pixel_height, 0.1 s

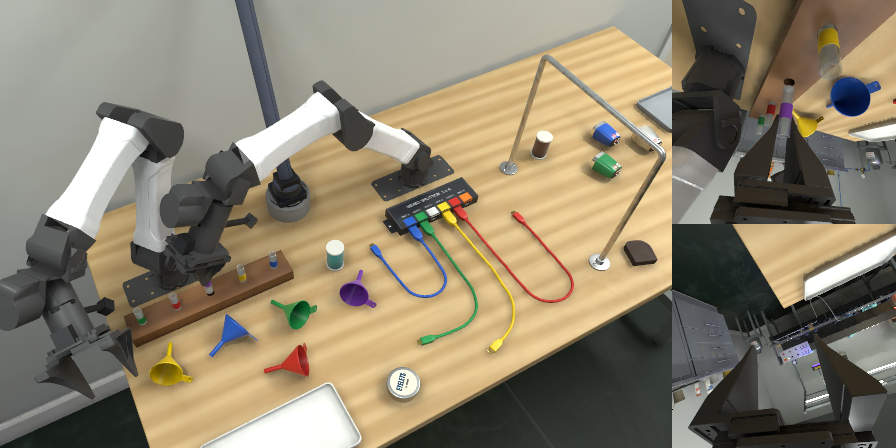R -367 935 404, 45 58 -68, 89 -23 39, 75. L -257 986 635, -41 83 -37, 68 1 -73, 14. Camera 1076, 0 79 61, 100 0 0

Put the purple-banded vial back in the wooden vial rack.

R111380141500500500499 L205279081501500498498
